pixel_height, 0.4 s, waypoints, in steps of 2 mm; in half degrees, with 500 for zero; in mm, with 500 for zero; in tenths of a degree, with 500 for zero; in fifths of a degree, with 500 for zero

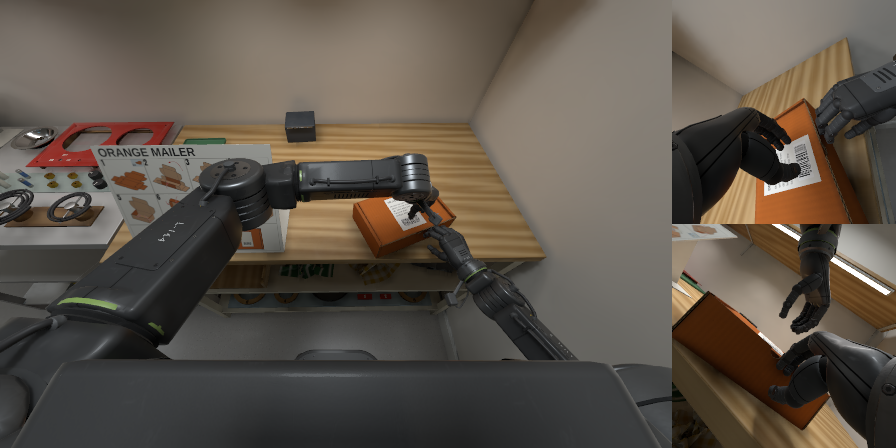R 257 542 306, -26 72 65, -27 -70 66, 23, tips 12 22 104, 18 57 105, 3 57 106, -11 57 102, -23 59 92. L 209 464 348, -3 100 4, -79 0 -62, 27, tips 12 -20 105, 18 -59 106, 3 -59 106, -10 -60 102, -23 -62 91. Base. Head 0 56. Camera 1456, 0 83 56, 100 0 0

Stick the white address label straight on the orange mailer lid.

R455235477500500500542t500479500i500521500m500522500r500521500l500519498 L389209518500500500537t500519500i499481500m500481500r500482500l500484499 B500500500 E501500
